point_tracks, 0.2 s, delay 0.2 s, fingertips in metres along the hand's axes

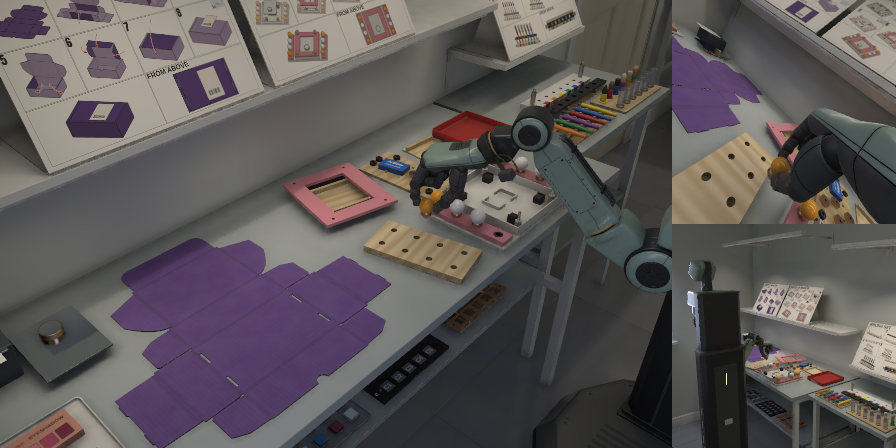R 191 -46 1347, -24 74 63, -91 -40 13, 11, tips 19 35 148, 23 76 150, 8 53 77, -13 50 69. Base. Camera 1623, -2 -82 -57
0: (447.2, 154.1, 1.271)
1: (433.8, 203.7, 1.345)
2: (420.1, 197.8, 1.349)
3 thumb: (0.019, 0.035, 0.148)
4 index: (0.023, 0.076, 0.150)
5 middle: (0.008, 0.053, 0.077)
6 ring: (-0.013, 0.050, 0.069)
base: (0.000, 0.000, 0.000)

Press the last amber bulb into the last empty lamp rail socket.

0: (484.3, 153.6, 1.271)
1: (466.7, 204.3, 1.338)
2: (457.6, 201.9, 1.337)
3 thumb: (0.024, 0.062, 0.139)
4 index: (0.026, 0.049, 0.140)
5 middle: (0.008, 0.054, 0.076)
6 ring: (-0.013, 0.051, 0.067)
